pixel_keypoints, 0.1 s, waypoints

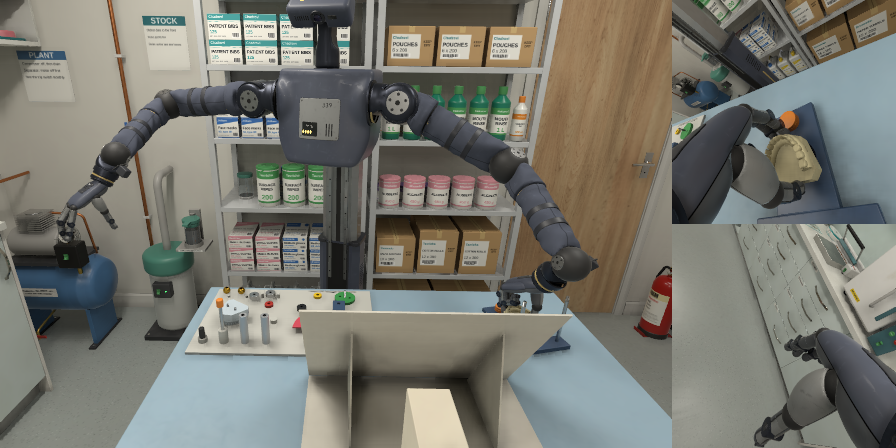R -680 19 1108, -1 93 37, -70 25 -67, 96, tips 15 -12 123, 21 106 124, 4 106 125, -13 107 122, -28 104 102. L 455 228 998, -3 93 36, 43 34 -84, 56, tips 15 -13 124, 23 -86 126, 7 -82 125, -10 -43 56, -22 -42 51. Base. Camera 615, 1 -93 -37

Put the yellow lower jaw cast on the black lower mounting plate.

R247447501278501500232517500t500500500 L689571500690645505670625494t500499500i500500501m500501500r500501500l500500500 B500500501
